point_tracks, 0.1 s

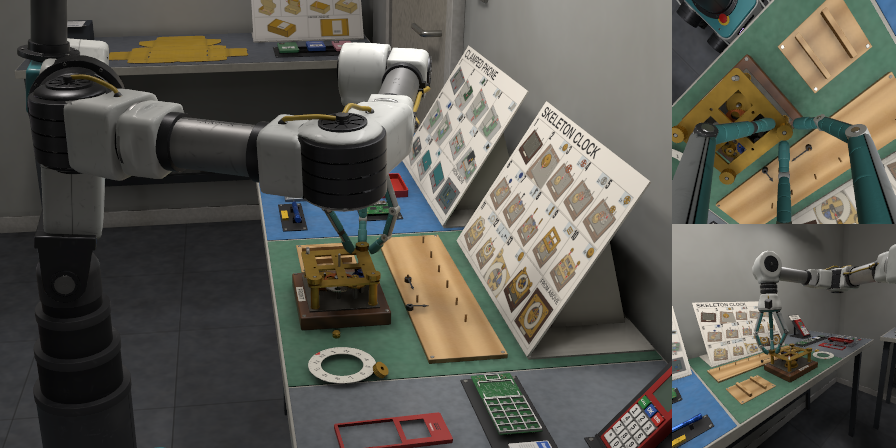R 42 33 1494, 0 92 38, 90 -17 41, 27, tips 0 -20 199, 17 10 199, -17 10 199. Camera 683, -1 -92 -38
0: (361.4, 174.0, 1.448)
1: (347.9, 245.6, 1.484)
2: (373.4, 240.4, 1.504)
3: (0.000, -0.020, 0.199)
4: (0.017, 0.010, 0.199)
5: (-0.017, 0.010, 0.199)

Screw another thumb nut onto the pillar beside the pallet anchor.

0: (361.3, 174.1, 1.448)
1: (347.8, 245.8, 1.484)
2: (373.1, 240.5, 1.504)
3: (0.000, -0.019, 0.199)
4: (0.017, 0.011, 0.199)
5: (-0.018, 0.010, 0.199)
